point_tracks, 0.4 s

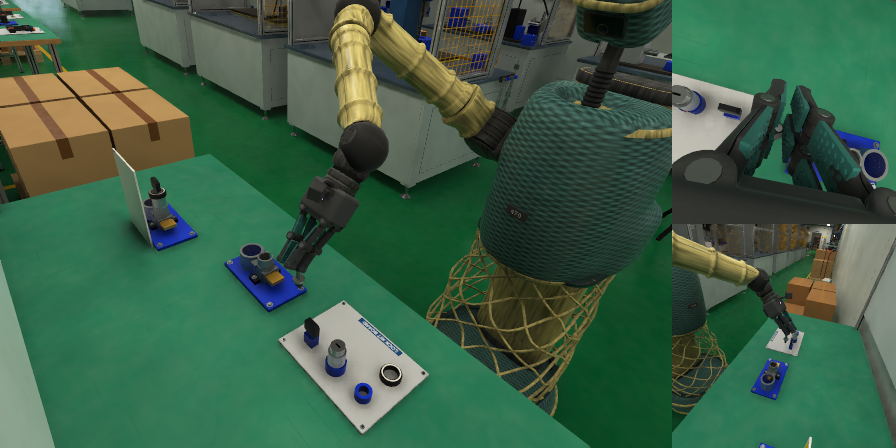R -73 62 703, -53 85 8, -66 -46 59, 9. Camera 616, 7 -82 -57
0: (329.3, 200.6, 0.693)
1: (298.8, 262.0, 0.694)
2: (289.3, 253.7, 0.711)

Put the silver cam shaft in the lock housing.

0: (300.2, 178.8, 0.756)
1: (271.1, 234.1, 0.760)
2: (265.3, 229.1, 0.772)
